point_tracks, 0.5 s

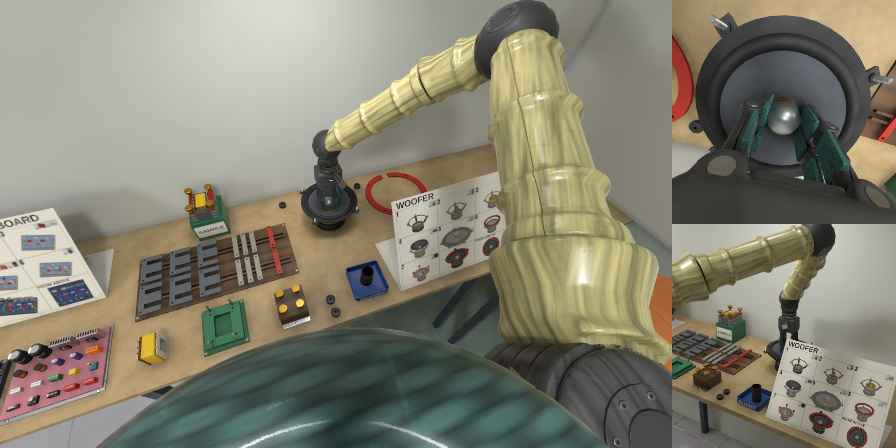R -25 -86 1007, 0 61 79, -94 27 -21, 39. Base. Head -19 52. Camera 847, 0 -62 -79
0: (327.1, 173.0, 0.912)
1: (335.7, 196.4, 1.013)
2: (319.9, 200.6, 1.001)
base: (0.000, 0.000, 0.000)
head: (-0.334, 0.908)

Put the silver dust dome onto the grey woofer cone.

0: (327.2, 174.8, 0.918)
1: (335.3, 198.0, 1.019)
2: (320.5, 202.0, 1.007)
